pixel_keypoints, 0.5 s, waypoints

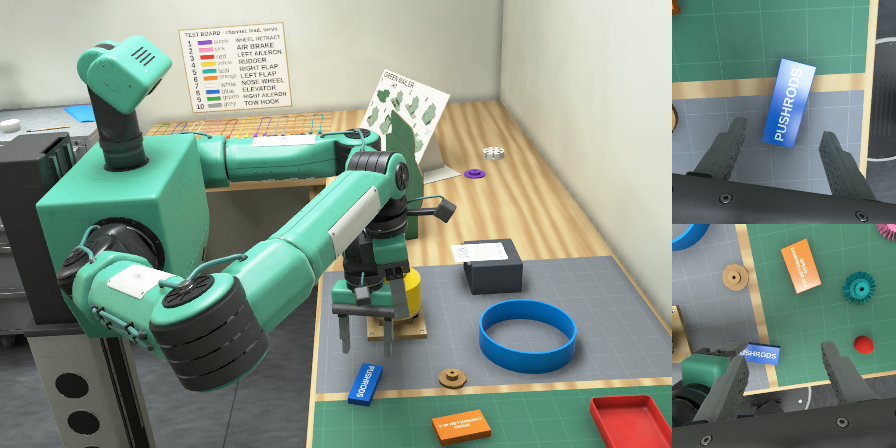R 101 114 1038, 20 88 43, -1 44 -90, 65. L 56 222 1194, 5 95 32, -97 -4 25, 66. Base. Camera 809, -7 -89 -44

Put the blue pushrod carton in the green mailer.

R550507499561586499565630500 L528642510507725512551735508 B500500500
